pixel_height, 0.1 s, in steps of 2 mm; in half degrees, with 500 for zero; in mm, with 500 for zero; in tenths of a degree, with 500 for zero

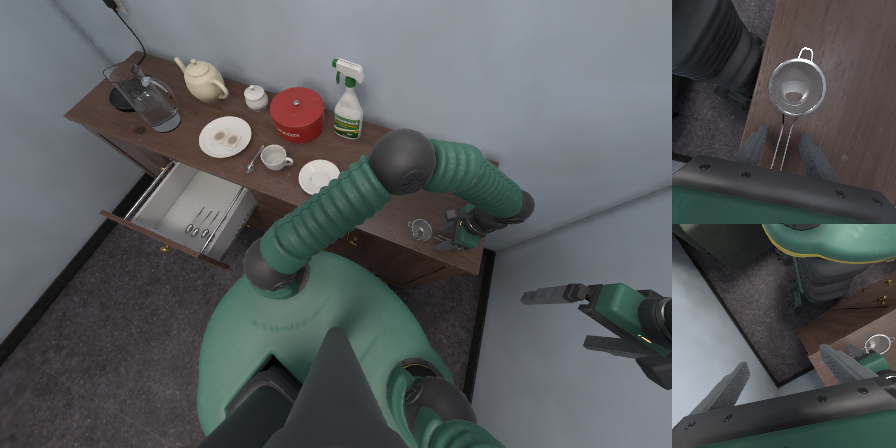R 422 463 -14, 0 100 0, -77 0 64, 110. L 336 686 217, -12 99 4, 34 0 94, 50. Base. Camera 1508, 0 93 36, 100 0 0

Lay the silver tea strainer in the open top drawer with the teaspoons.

R560319522 L441237411500500500463
